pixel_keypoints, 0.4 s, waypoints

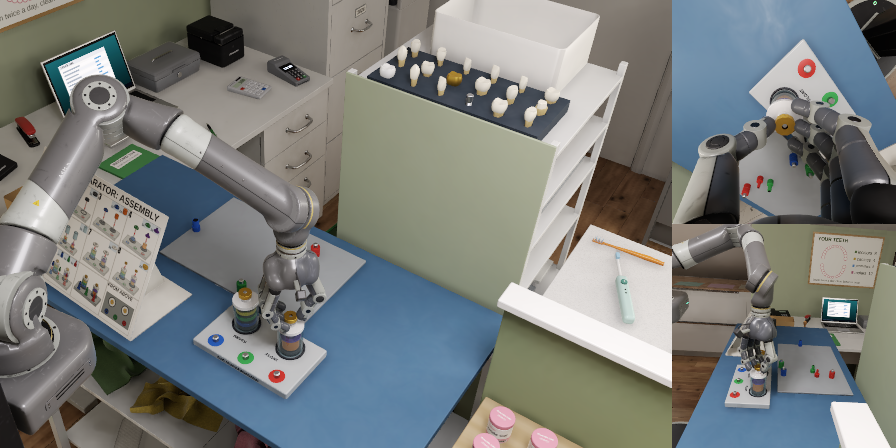R -94 187 1572, -4 77 63, -98 9 -18, 23, tips 0 -23 176, 30 17 177, 0 24 178, -30 17 177. Base. Camera 1274, 4 -78 -63

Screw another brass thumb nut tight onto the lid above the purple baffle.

R455568500463630499445631501t500499500i500501500m500499500r500501500 B500500500
